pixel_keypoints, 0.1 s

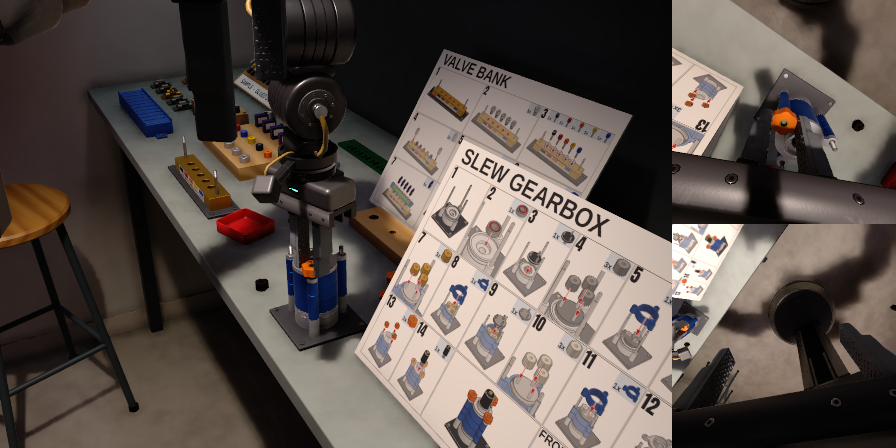R -54 -84 434, 1 89 46, -16 45 -88, 110. L -30 47 892, 1 89 46, -72 -31 62, 25. Camera 567, -1 -89 -46

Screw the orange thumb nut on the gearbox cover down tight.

R395076501 L472421500463539509488568490
